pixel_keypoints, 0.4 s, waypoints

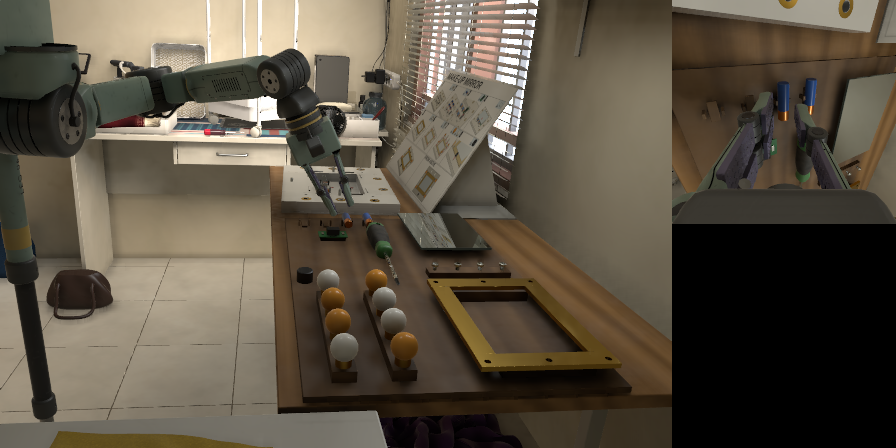R 5 -44 1055, 38 85 35, 92 -40 -3, 23. Base. Camera 366, 5 -94 -33

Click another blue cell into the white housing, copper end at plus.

R482396510496489509517476509 B500500500
